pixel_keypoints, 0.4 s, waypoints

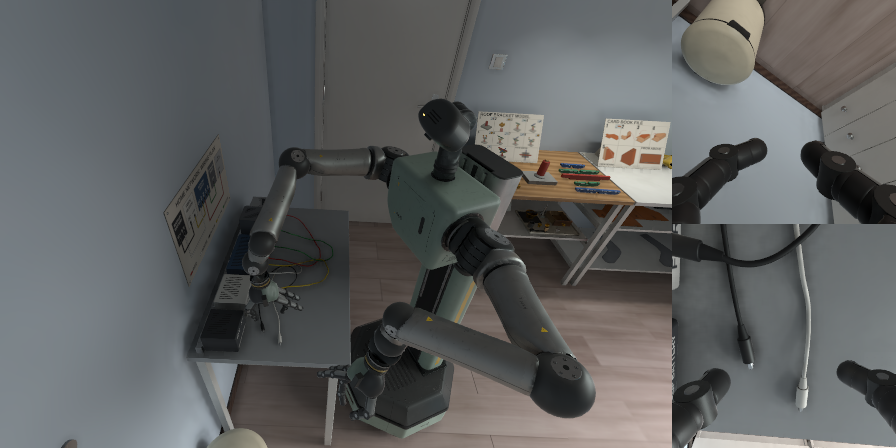R -222 298 1126, 6 80 60, 96 -22 20, 70, tips 0 -45 143, 23 103 129, 0 43 145, -23 103 129. L 33 454 838, -39 85 35, 61 53 -59, 22, tips 0 20 145, 23 -102 129, 0 -19 146, -23 -102 129. Base. Camera 1016, 5 -78 -63

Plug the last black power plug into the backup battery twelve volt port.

R426603511419644510448630514t500500500i500499500m500500500r500500499 L532720503518782498506757503t500500500i500500500m500501500r500500500 B500500500
